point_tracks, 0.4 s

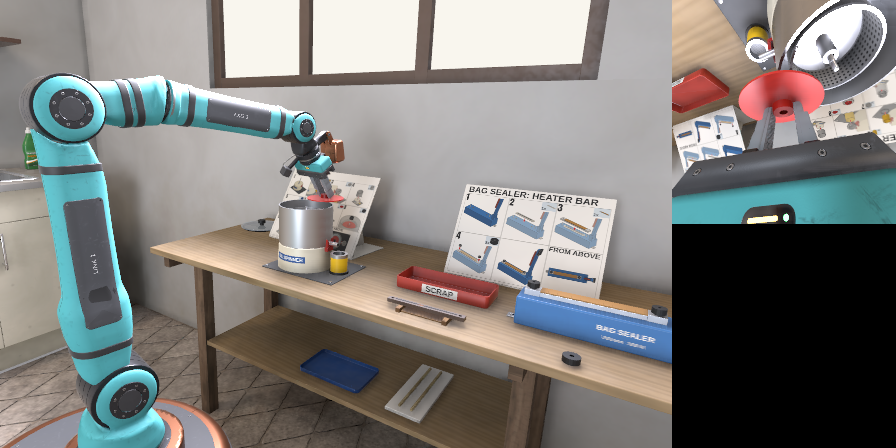R -31 -94 1309, 34 75 57, -73 -18 67, 27. Base. Camera 470, 2 -97 -24
0: (309.7, 158.1, 1.241)
1: (330.1, 192.6, 1.294)
2: (319.1, 190.6, 1.325)
base: (0.000, 0.000, 0.000)

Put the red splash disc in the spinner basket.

0: (292.4, 162.4, 1.294)
1: (308.4, 194.5, 1.360)
2: (303.6, 193.7, 1.372)
